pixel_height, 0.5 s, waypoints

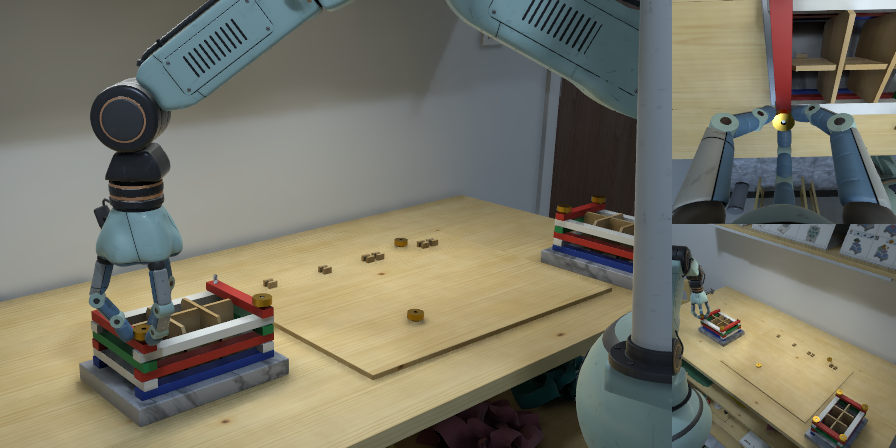R -218 403 929, 1 100 0, 99 -1 17, 21, tips 0 -19 146, 16 9 146, -15 9 146. Base. Camera 514, 0 28 96, 100 -1 0

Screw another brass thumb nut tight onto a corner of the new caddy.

R143326113500402500509t500496500i504501500m497503500 B500500500
